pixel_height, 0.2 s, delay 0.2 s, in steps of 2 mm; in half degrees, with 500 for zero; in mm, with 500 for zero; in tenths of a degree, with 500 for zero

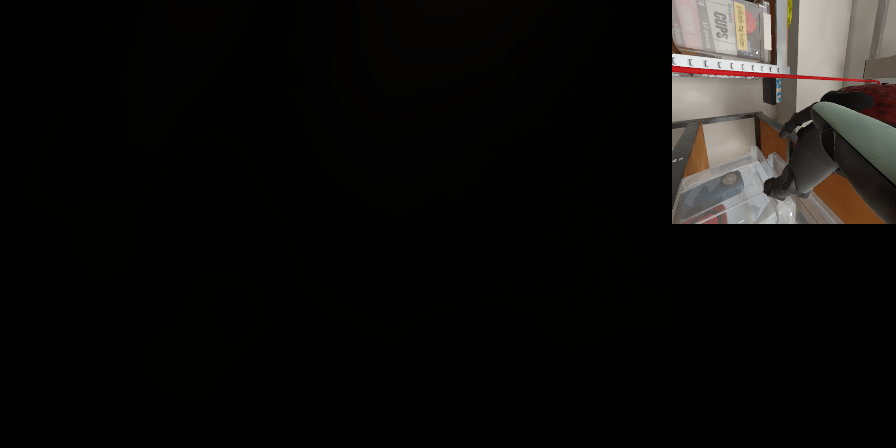R 426 813 975, 80 19 57, -29 -71 65, 41, tips 15 8 125, 24 84 126, 5 43 75, -11 40 66, -27 38 59. Base. Camera 2341, 2 81 58, 100 -3 0

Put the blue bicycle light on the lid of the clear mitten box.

R525061796464498502501t500500500i500500500m500500500r500500500l500500500 B500500500
